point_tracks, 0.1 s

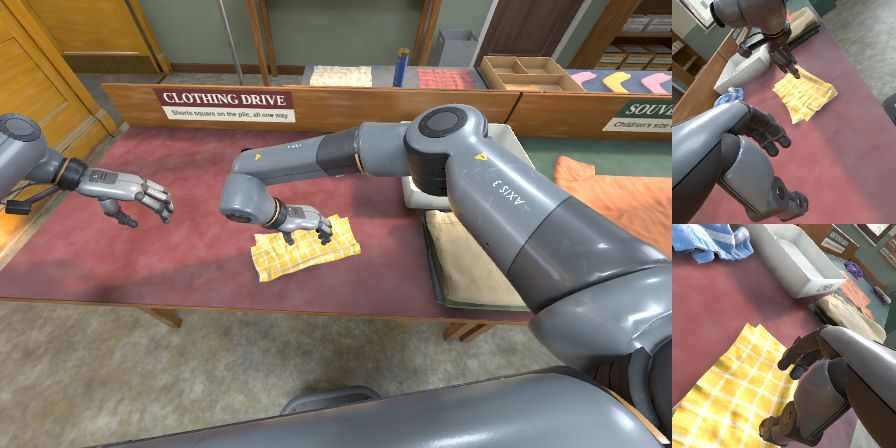R -77 30 665, 0 60 80, 93 -29 21, 58, tips 17 9 124, 27 84 124, 6 84 124, -16 84 121. L -425 -12 599, 6 61 79, -96 24 -11, 55, tips 17 -11 124, 27 -82 125, 6 -83 125, -16 -83 121. Base. Head -8 53. Camera 620, 0 -60 -80
0: (299.1, 203.8, 0.569)
1: (289.4, 239.8, 0.657)
2: (319.1, 230.5, 0.673)
3: (0.017, 0.009, 0.124)
4: (0.027, 0.084, 0.124)
5: (0.006, 0.084, 0.124)
6: (-0.016, 0.084, 0.121)
10: (108.4, 178.6, 0.504)
11: (130.3, 221.7, 0.595)
12: (164.9, 213.7, 0.603)
13: (0.017, -0.011, 0.124)
14: (0.027, -0.082, 0.125)
15: (0.006, -0.083, 0.125)
16: (-0.016, -0.083, 0.121)
base: (0.000, 0.000, 0.000)
head: (-0.142, 0.924)

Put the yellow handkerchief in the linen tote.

0: (299.8, 206.8, 0.583)
1: (290.1, 240.8, 0.672)
2: (319.5, 232.5, 0.687)
6: (-0.016, 0.085, 0.121)
10: (104.6, 179.5, 0.501)
11: (129.1, 221.8, 0.595)
12: (163.3, 213.0, 0.602)
13: (0.017, -0.011, 0.123)
head: (-0.144, 0.923)
